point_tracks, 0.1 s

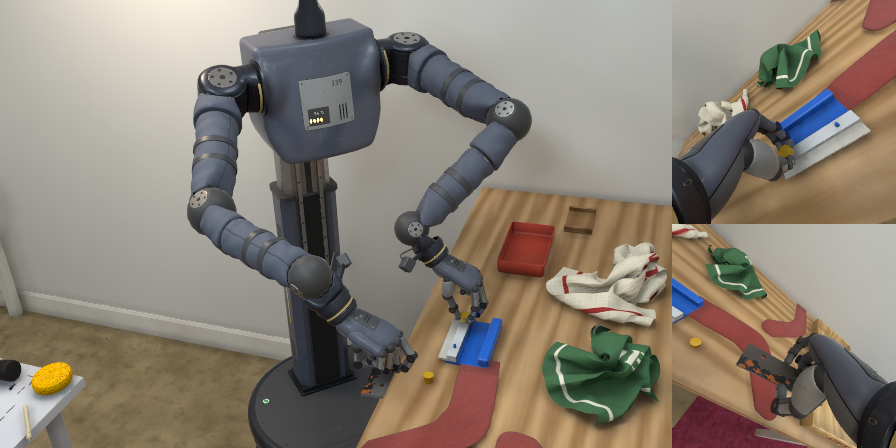R 86 258 1358, 14 88 45, 92 5 -38, 20, tips 16 22 107, 18 70 109, 6 45 63, -10 43 56, -22 42 51. L 274 194 1664, 13 88 45, -92 -6 39, 10, tips 15 -33 124, 24 -57 126, 6 -59 125, -10 -43 56, -22 -42 51. Camera 1025, -7 -88 -48
0: (376.4, 314.1, 1.304)
1: (373.5, 370.0, 1.366)
2: (395.4, 372.9, 1.350)
3: (0.016, 0.022, 0.107)
4: (0.018, 0.070, 0.109)
5: (0.006, 0.045, 0.063)
6: (-0.010, 0.043, 0.056)
7: (-0.022, 0.042, 0.051)
10: (460.4, 266.0, 1.610)
11: (456.9, 313.4, 1.670)
12: (470.9, 315.0, 1.658)
13: (0.015, -0.033, 0.124)
14: (0.024, -0.057, 0.126)
15: (0.006, -0.059, 0.125)
16: (-0.010, -0.043, 0.056)
17: (-0.022, -0.042, 0.051)

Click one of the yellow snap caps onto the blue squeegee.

0: (376.5, 314.1, 1.304)
1: (377.6, 370.5, 1.363)
2: (391.4, 372.3, 1.353)
3: (0.016, 0.025, 0.105)
4: (0.019, 0.063, 0.106)
6: (-0.011, 0.044, 0.055)
10: (460.5, 266.4, 1.610)
11: (456.2, 313.7, 1.671)
12: (471.6, 315.4, 1.658)
13: (0.015, -0.030, 0.124)
14: (0.024, -0.059, 0.126)
15: (0.006, -0.061, 0.125)
